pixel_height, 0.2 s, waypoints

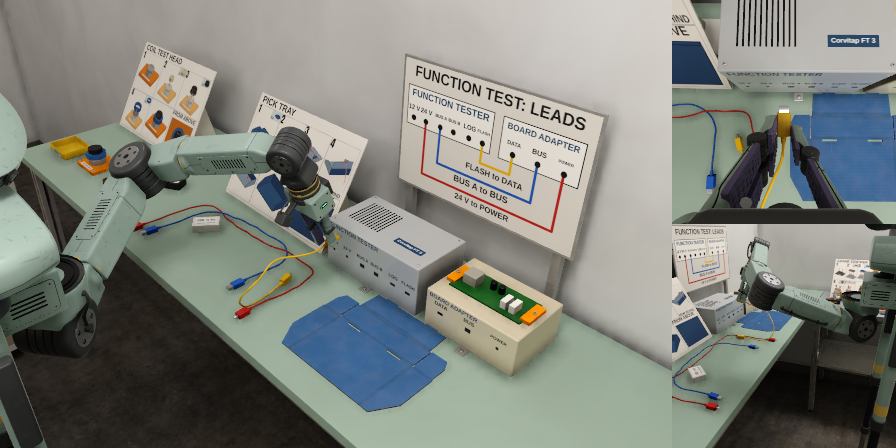R -17 743 1130, 28 93 26, 68 0 -73, 16. Base. Camera 909, 0 53 85, 100 0 0

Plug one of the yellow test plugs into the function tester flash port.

R347247159500501499484 B500500500
